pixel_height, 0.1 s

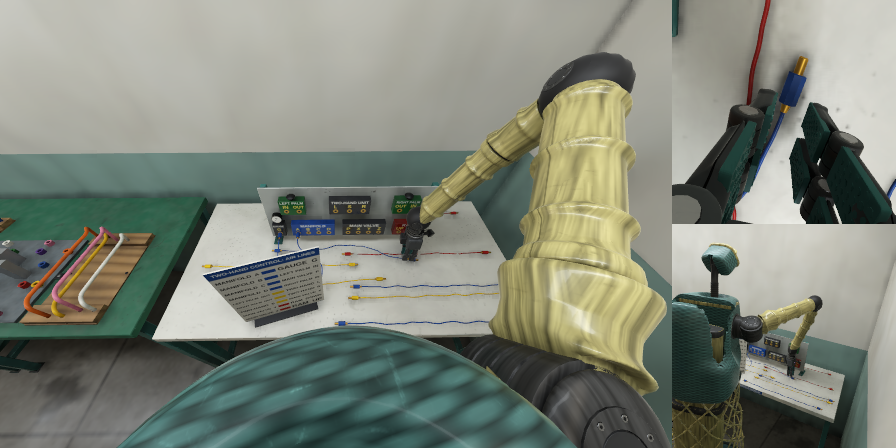R 315 827 545, 7 100 -1, -8 0 -100, 23. Base. Head -16 49. Camera 874, 0 75 66, 100 0 0

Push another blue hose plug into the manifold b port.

R407255033500506500500 B500500500
